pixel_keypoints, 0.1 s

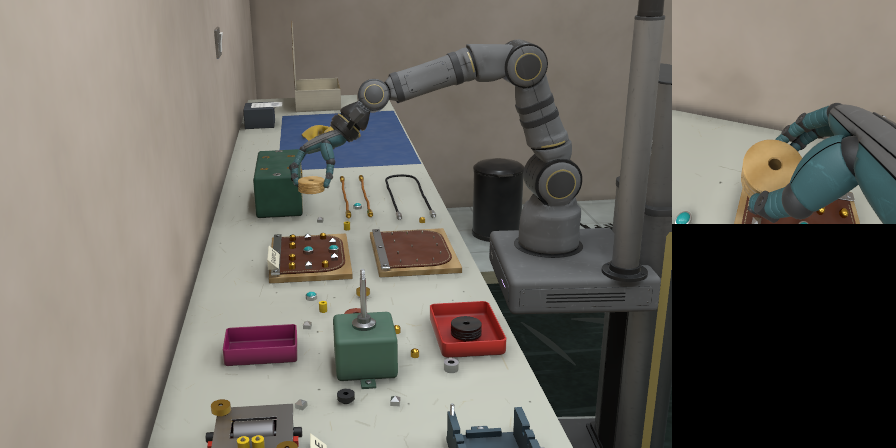R -49 -86 1596, -11 98 -15, -96 -6 27, 47, tips 12 9 105, 20 69 105, 5 69 105. Base. Camera 691, -4 -93 -35

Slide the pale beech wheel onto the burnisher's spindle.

R488348473500436475474435468t501516498i499491499m500492498 B500500500
